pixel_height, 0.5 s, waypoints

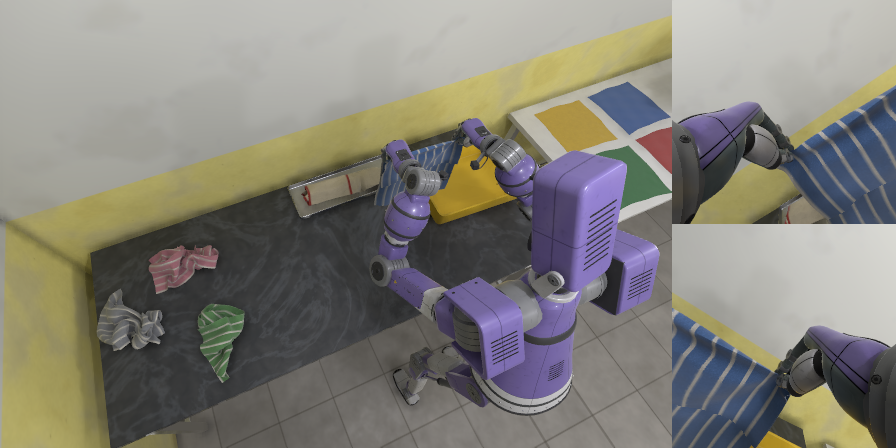R 397 906 827, -17 87 46, -30 -49 82, 0, tips 15 42 123, 22 52 126, 4 51 125, -13 47 121. L 179 905 746, -17 87 47, 30 49 -82, 0, tips 16 -42 124, 23 -54 127, 7 -51 125, -13 -47 122. Base. Camera 1308, 0 87 49, 100 0 0

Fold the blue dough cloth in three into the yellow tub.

R456138402499500500500t505530483i496474487m501490495r500500500 L391157403499500500500t504464479i496526487m497511493r500500500 B500417500
